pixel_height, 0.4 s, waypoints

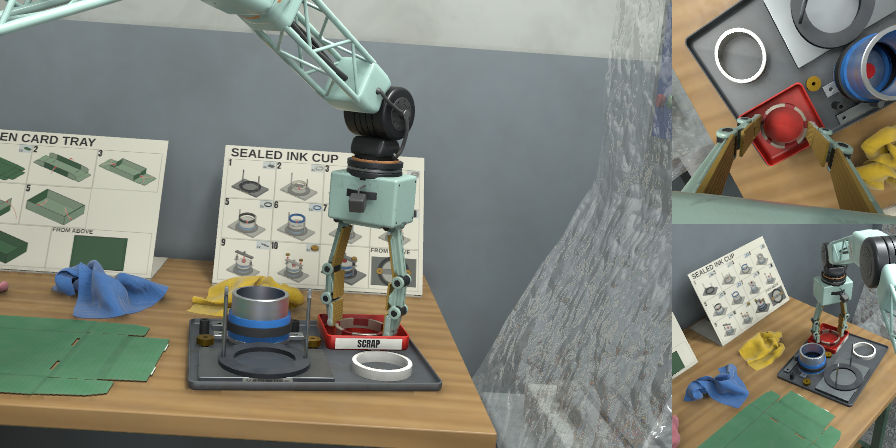R 72 409 1371, 0 100 0, -88 -1 48, 89. Camera 451, 1 18 98, 100 -7 0

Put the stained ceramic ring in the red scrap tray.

R361318038500500500491
